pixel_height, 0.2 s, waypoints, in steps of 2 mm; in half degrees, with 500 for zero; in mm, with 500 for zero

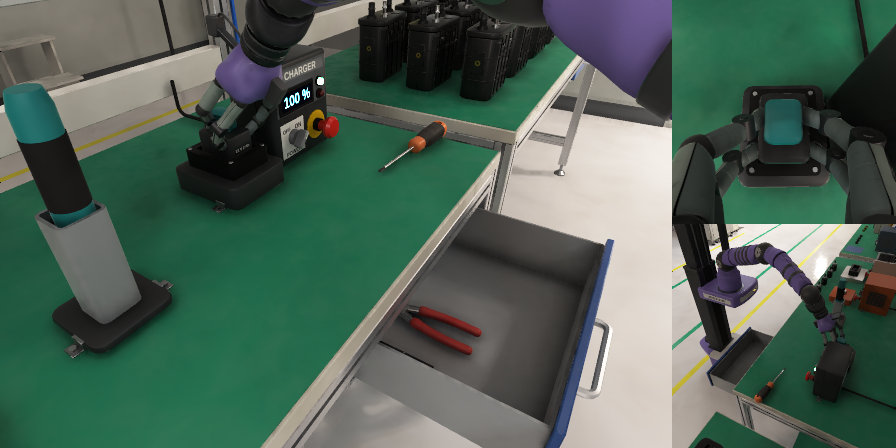R -171 261 629, -49 81 33, 55 -1 84, 24, tips 18 -20 146, 18 20 146, -18 29 146, -18 -30 146. Camera 1166, -2 58 82, 100 3 0

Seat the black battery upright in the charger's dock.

R226126452501500499486t500508497i500488496m500488497r500512497
